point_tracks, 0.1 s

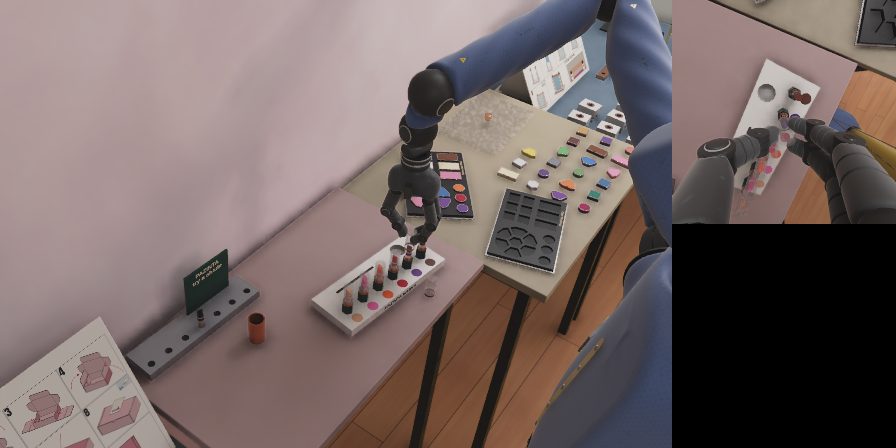R 163 15 1623, 0 77 63, 93 23 -29, 8, tips 0 -16 176, 15 14 178, -15 15 178. Camera 1211, 4 -75 -66
0: (412.8, 185.8, 1.548)
1: (403.2, 228.4, 1.628)
2: (415.5, 231.4, 1.619)
3: (0.000, -0.016, 0.176)
4: (0.015, 0.014, 0.178)
5: (-0.015, 0.015, 0.178)

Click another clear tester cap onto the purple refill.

0: (411.8, 192.3, 1.559)
1: (404.0, 234.6, 1.638)
2: (412.6, 236.8, 1.632)
3: (0.000, 0.007, 0.165)
4: (0.015, -0.005, 0.170)
5: (-0.015, -0.005, 0.170)
